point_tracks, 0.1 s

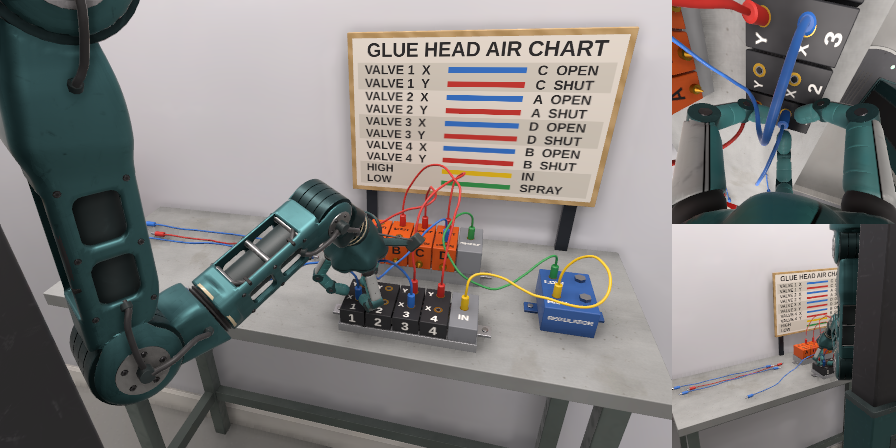R 38 118 774, 8 76 65, -57 57 -59, 28, tips 0 -22 136, 19 11 136, -19 11 136. Base. Camera 534, -5 -87 -48
0: (353.7, 240.9, 0.696)
1: (364.8, 283.6, 0.788)
2: (349.4, 302.3, 0.760)
3: (0.000, -0.022, 0.136)
4: (0.019, 0.011, 0.136)
5: (-0.019, 0.011, 0.136)
base: (0.000, 0.000, 0.000)

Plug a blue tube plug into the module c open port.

0: (353.7, 240.4, 0.695)
1: (365.0, 282.9, 0.788)
2: (349.2, 302.1, 0.759)
3: (0.000, -0.024, 0.136)
4: (0.020, 0.012, 0.136)
5: (-0.020, 0.012, 0.136)
